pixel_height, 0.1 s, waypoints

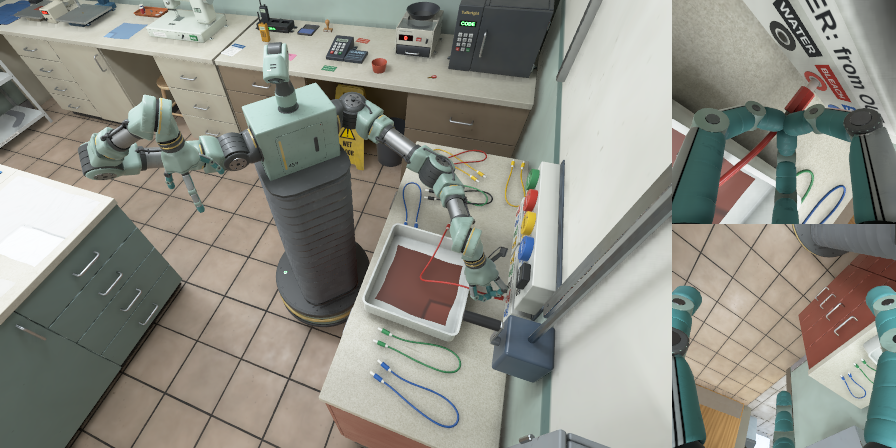R -444 691 683, 0 100 0, 98 0 -18, 142, tips 0 -82 147, 71 41 147, -71 41 147. L 390 1025 484, 42 86 -28, 73 -51 -45, 0, tips 0 8 132, 8 -2 135, -8 -2 135. Base. Camera 1132, -6 79 61, 100 8 0

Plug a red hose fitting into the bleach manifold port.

R196186440500498500500 L494293108492499479499t500494496i484507487m517507487 B500500500
